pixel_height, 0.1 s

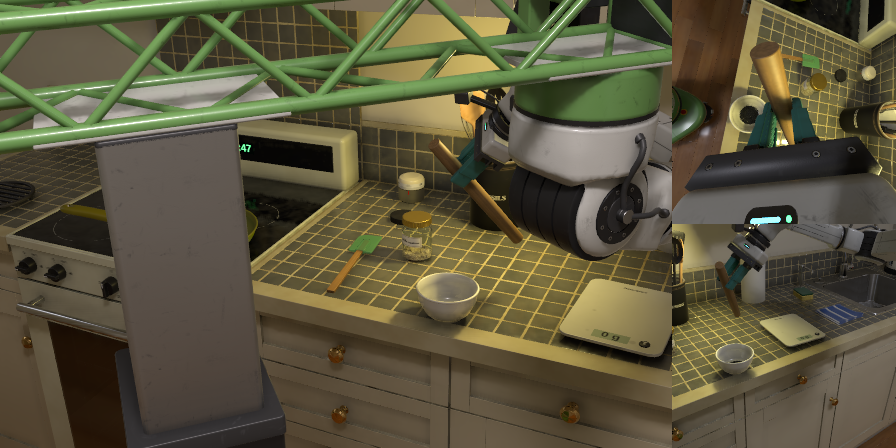R 193 519 1343, -49 76 42, 16 -40 90, 24. Camera 783, -2 41 91, 100 4 0

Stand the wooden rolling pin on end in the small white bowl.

R455167276499512514476
